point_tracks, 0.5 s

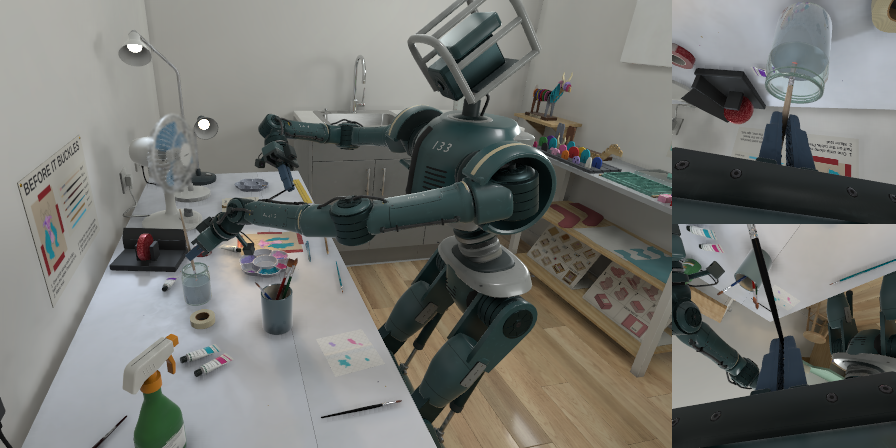R -131 -106 1210, 30 88 -38, 47 21 86, 3. L -370 78 1120, -72 52 46, -28 40 -87, 7. Base. Camera 685, 3 -91 -42
0: (277.5, 150.2, 1.255)
1: (285.7, 183.9, 1.200)
2: (290.4, 186.3, 1.220)
10: (219.6, 229.5, 1.065)
11: (189.1, 255.5, 1.109)
12: (194.9, 250.8, 1.132)
base: (0.000, 0.000, 0.000)

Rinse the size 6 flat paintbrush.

0: (277.4, 150.2, 1.255)
1: (286.0, 184.1, 1.201)
2: (290.0, 186.1, 1.218)
10: (217.7, 232.1, 1.056)
11: (187.7, 257.6, 1.103)
12: (192.1, 254.0, 1.121)
